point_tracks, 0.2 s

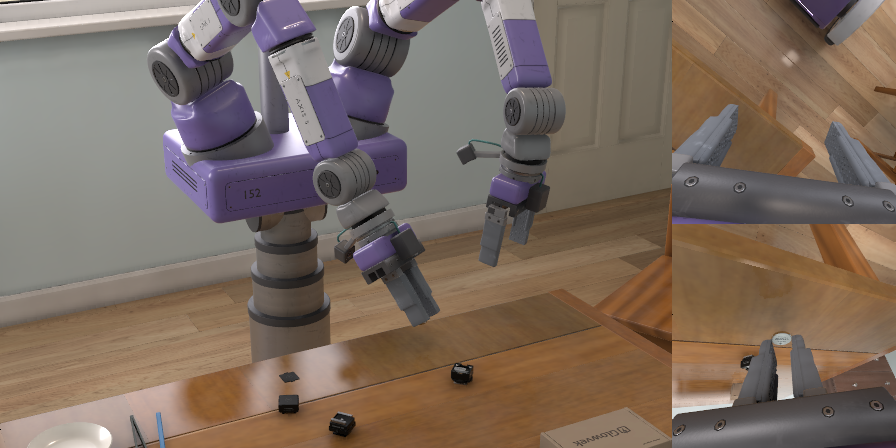R 124 125 1465, 50 87 -3, 57 -31 76, 19. L 262 33 1598, -12 89 45, 57 -30 76, 94. Camera 691, -2 -93 -36
0: (379.8, 238.1, 1.469)
1: (415.0, 316.2, 1.451)
2: (429.0, 306.0, 1.480)
10: (518.9, 174.4, 1.544)
11: (519.4, 233.1, 1.641)
12: (486.5, 256.6, 1.554)

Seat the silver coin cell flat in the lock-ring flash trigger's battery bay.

0: (369.0, 231.4, 1.478)
1: (413.5, 302.8, 1.449)
2: (426.5, 293.5, 1.476)
10: (518.7, 174.6, 1.544)
11: (519.2, 233.2, 1.641)
12: (486.3, 256.8, 1.554)
